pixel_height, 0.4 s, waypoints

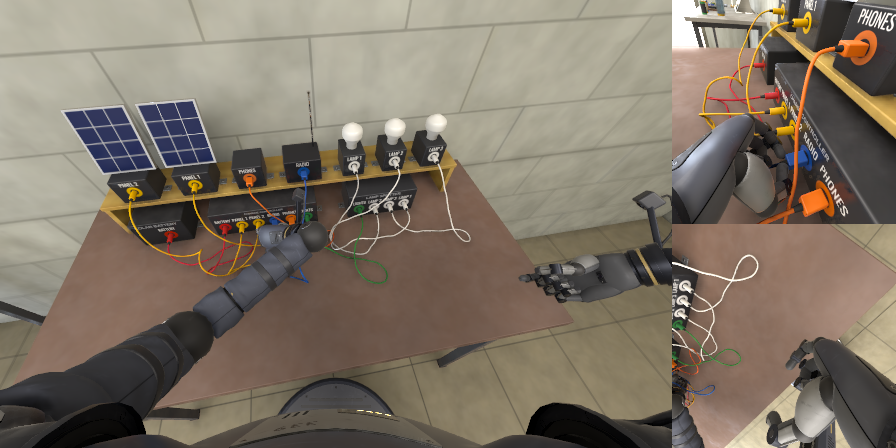R 373 454 224, -97 25 0, 24 94 24, 39, tips 15 10 116, 15 84 117, 6 44 74, -10 41 66, -21 39 59. L -183 629 461, -12 75 66, 98 0 18, 0, tips 15 -37 105, 18 -59 108, 6 -44 66, -10 -40 59, -21 -40 53. Base. Head 0 53. Camera 656, 0 79 61, 100 0 0

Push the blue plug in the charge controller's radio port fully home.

R528273202500500500501t500500500i500500500m500500500r500500500l501500500 L274225028500500500500t503489495i502512493m500499497r500499498l500498498 B500500500
